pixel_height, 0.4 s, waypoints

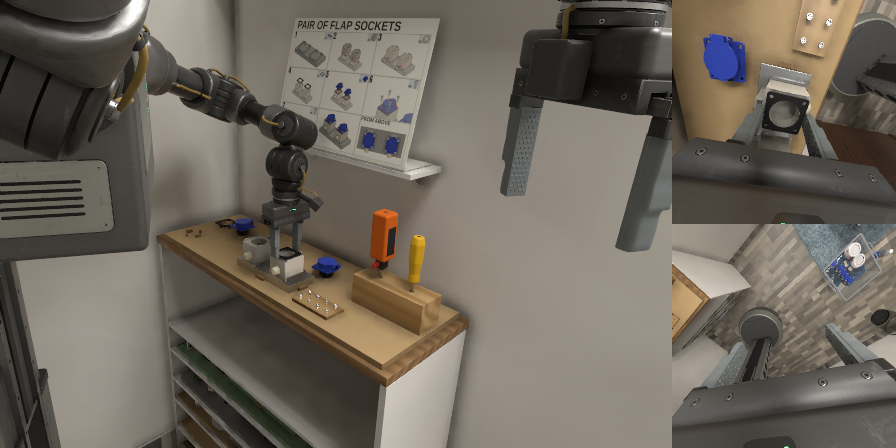R 179 103 340, 0 100 0, 32 0 -95, 110. L -98 467 1052, 0 100 0, -70 0 -71, 54. Base. Camera 570, 2 35 94, 100 -5 0

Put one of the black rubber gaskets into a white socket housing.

R565202467 L284248102500500500499 B500500500
